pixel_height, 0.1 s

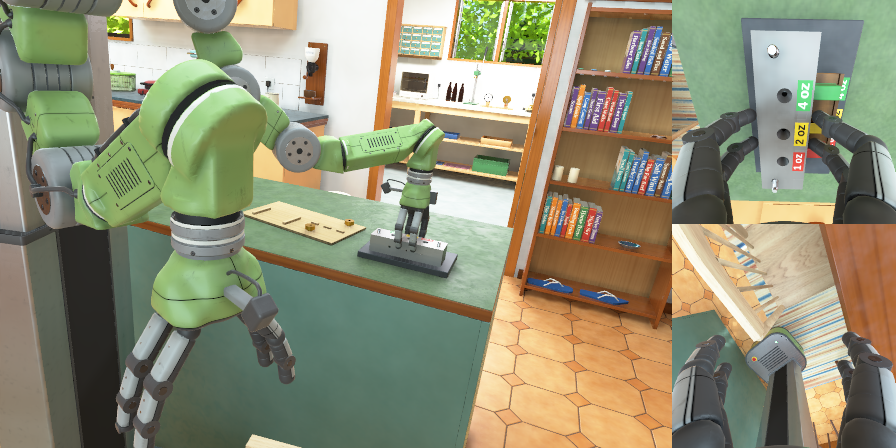R -92 308 370, 2 100 -1, -73 1 -69, 126, tips 18 -74 147, 18 74 147, -18 74 147, -18 -74 147. L 221 415 1103, 0 100 -1, 41 1 91, 61, tips 18 38 146, 18 -39 146, -18 -39 146, -18 38 146. Base. Camera 474, 3 33 94, 100 -8 0

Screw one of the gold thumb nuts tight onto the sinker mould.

R212391166500500500500 L409239060500500500505t500503500i500498500m500497500r500503500 B500500500
